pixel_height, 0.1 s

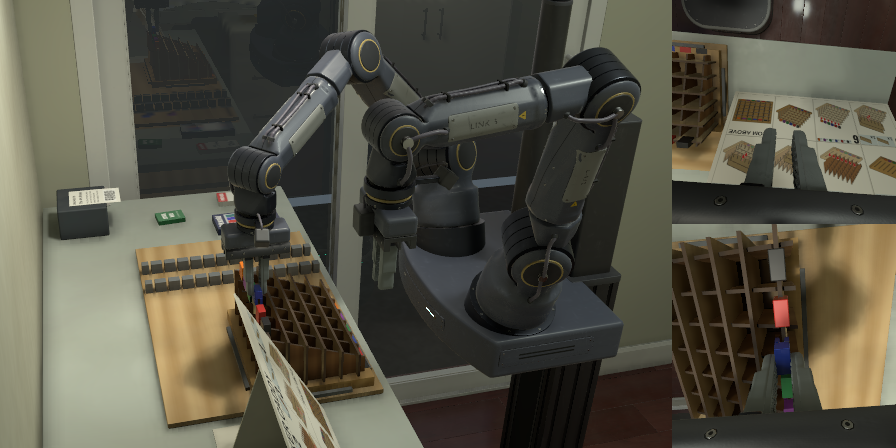R -110 814 1286, 1 100 0, -96 0 -29, 12. L 90 642 1051, 0 100 0, 28 0 -96, 14. Base. Camera 987, 2 47 88, 100 -4 0

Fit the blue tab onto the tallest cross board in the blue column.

R255286171500500500488 L382275345 B500500500
